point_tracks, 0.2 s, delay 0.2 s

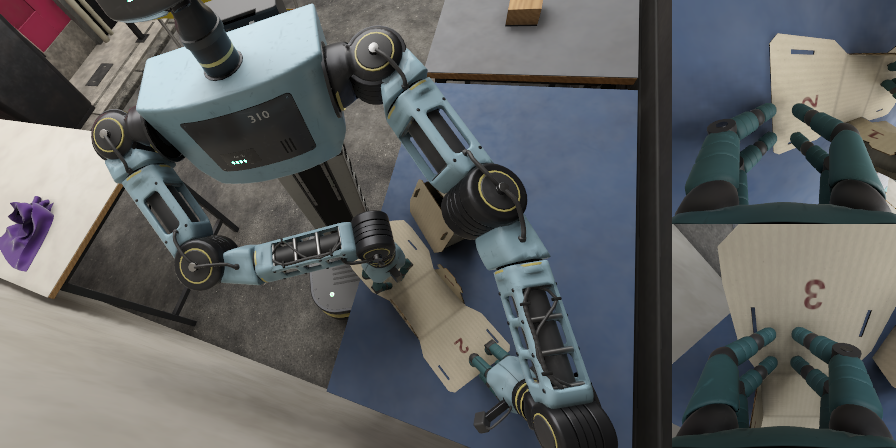R 118 113 774, 26 42 87, 79 -61 6, 15, tips 18 -16 131, 19 16 131, -19 15 131, -19 -15 131. L 283 262 645, -3 5 100, -59 -81 2, 15, tips 19 16 131, 19 -16 131, -19 -16 131, -19 15 131. Base. Camera 768, -25 -42 -87
0: (380.2, 255.4, 0.670)
1: (381.7, 278.5, 0.773)
2: (394.1, 268.7, 0.775)
3: (0.018, -0.016, 0.131)
4: (0.019, 0.016, 0.131)
5: (-0.019, 0.015, 0.131)
6: (-0.019, -0.015, 0.131)
10: (523.8, 392.0, 0.525)
11: (481.3, 356.0, 0.646)
12: (492.6, 371.5, 0.645)
13: (0.019, 0.016, 0.131)
14: (0.019, -0.016, 0.131)
15: (-0.019, -0.016, 0.131)
16: (-0.019, 0.015, 0.131)
base: (0.000, 0.000, 0.000)

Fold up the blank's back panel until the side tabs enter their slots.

0: (380.8, 257.6, 0.676)
1: (381.8, 280.6, 0.780)
2: (394.9, 270.2, 0.782)
3: (0.018, -0.017, 0.132)
4: (0.019, 0.017, 0.132)
5: (-0.019, 0.017, 0.131)
6: (-0.019, -0.016, 0.132)
10: (519.2, 387.1, 0.535)
11: (478.2, 352.6, 0.656)
12: (489.3, 367.8, 0.655)
14: (0.019, -0.016, 0.132)
15: (-0.019, -0.016, 0.132)
16: (-0.019, 0.016, 0.131)
